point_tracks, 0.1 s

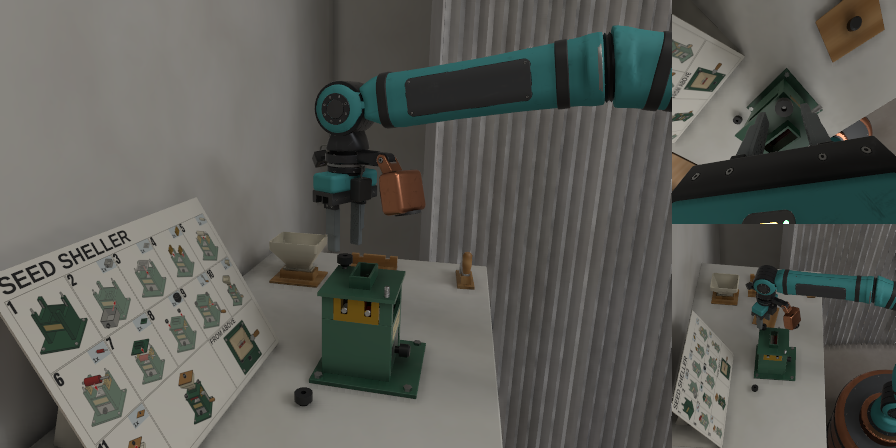R 16 29 868, -1 97 26, 70 -18 69, 45. Camera 446, 1 -97 -25
0: (345.1, 170.7, 0.837)
1: (330.8, 243.5, 0.845)
2: (356.8, 235.9, 0.891)

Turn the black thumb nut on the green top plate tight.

0: (344.9, 186.0, 0.844)
1: (330.7, 258.2, 0.852)
2: (356.6, 249.9, 0.897)
